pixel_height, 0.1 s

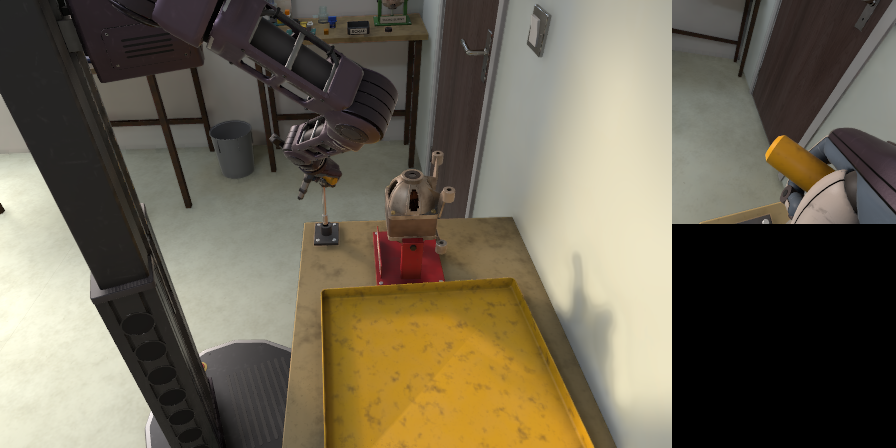R -73 627 924, -26 96 15, 69 7 72, 51, tips 12 -11 103, 17 26 67, 3 81 106, -8 26 53, -15 24 49. Base. Camera 767, -3 62 78, 100 4 0

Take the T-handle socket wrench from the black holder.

R315188133501500499501t500500500i500501500m500500500r499502497l502500500 B500500500
